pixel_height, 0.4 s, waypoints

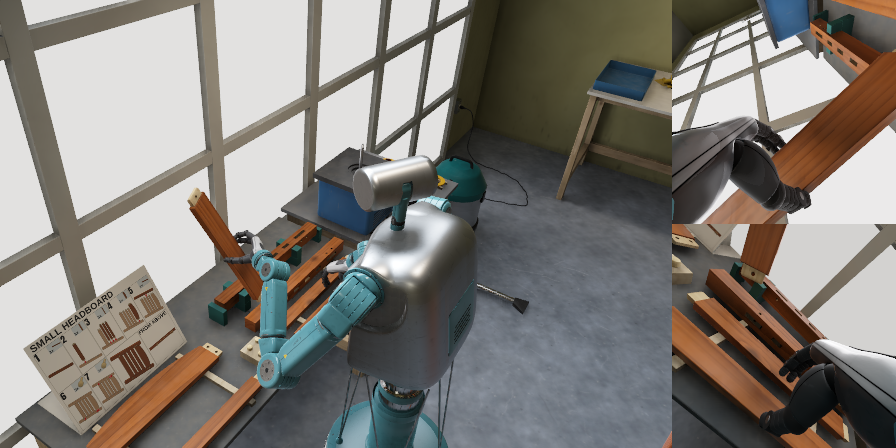R 79 1383 1515, 1 100 0, -85 1 53, 57, tips 15 11 124, 21 83 126, 4 83 125. L -256 1147 1411, -90 33 29, -23 22 -95, 64, tips 16 -7 125, 21 -86 125, 4 -86 125. Base. Camera 1474, 3 59 81, 100 -6 0

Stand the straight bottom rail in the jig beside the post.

R335286091500500500499t500500500i500500500m500500501 L247215358493533545485t500461492i499526496m500514497 B500500500
